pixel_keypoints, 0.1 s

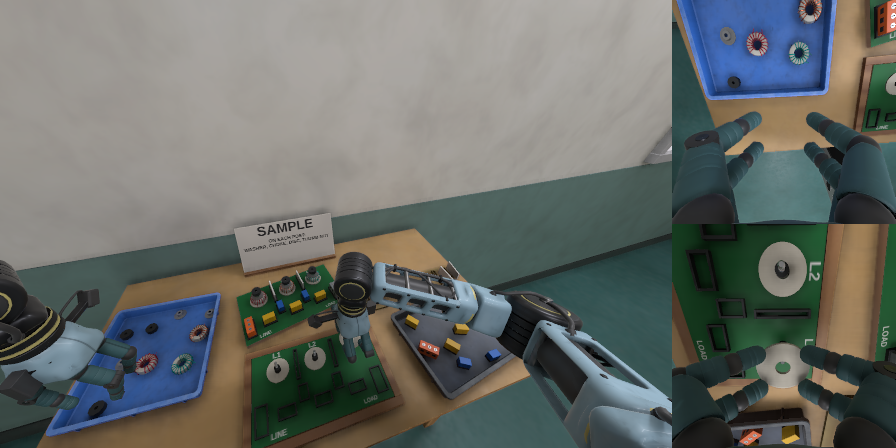R 33 274 533, 0 81 58, -29 -56 78, 28, tips 19 -23 109, 19 21 109, -19 21 109, -19 -23 109. L -373 252 354, 0 81 58, 98 -11 15, 44, tips 19 30 131, 19 -30 131, -19 -30 131, -19 31 131. Base. Camera 587, 0 -81 -58

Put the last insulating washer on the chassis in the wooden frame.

R515626503515680513510661492t500504498i500493497m500494497r500507497 L208680499290729501240744499t500500500i500501500m500501500r500500500 B500500500
